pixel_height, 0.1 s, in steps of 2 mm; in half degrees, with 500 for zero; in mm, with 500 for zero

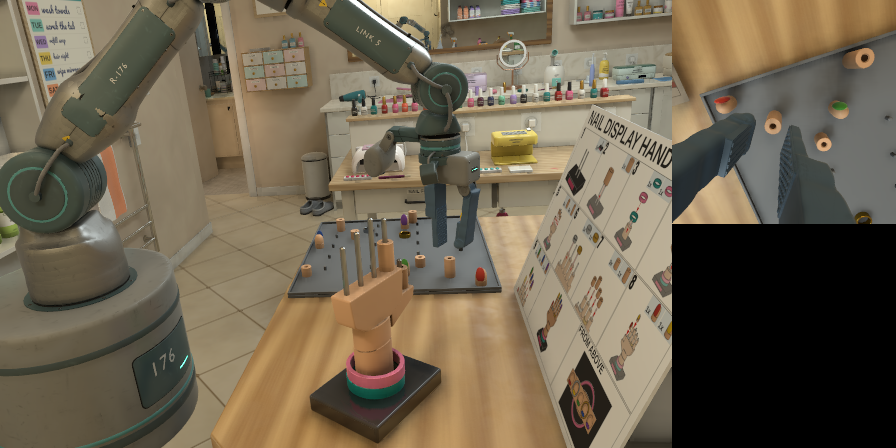R 148 338 857, 0 100 0, -75 0 67, 28. Camera 1291, -3 33 95, 100 10 0

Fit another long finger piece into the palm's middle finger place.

R442241474
